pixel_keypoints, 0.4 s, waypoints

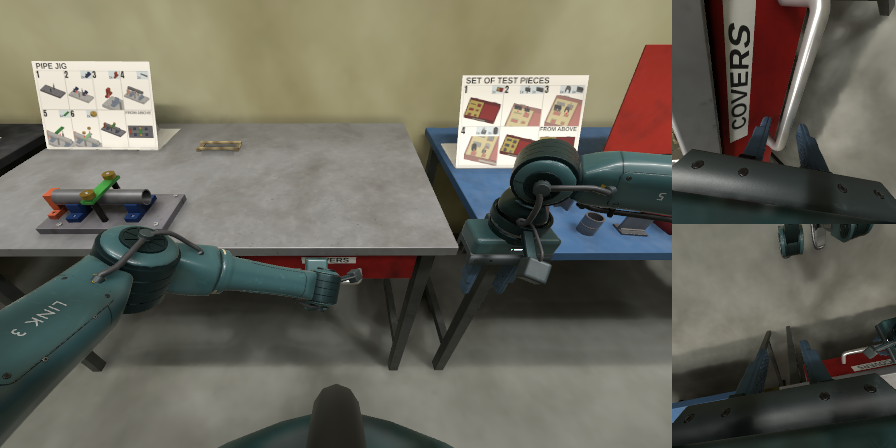R 236 97 470, 0 75 66, -100 -1 0, 44. L -63 148 747, -19 14 97, 0 99 -15, 36. Base. Head 0 41. Camera 1334, 0 -75 -66

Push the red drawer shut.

R674506500 L483599382476611401477574402 B500500500
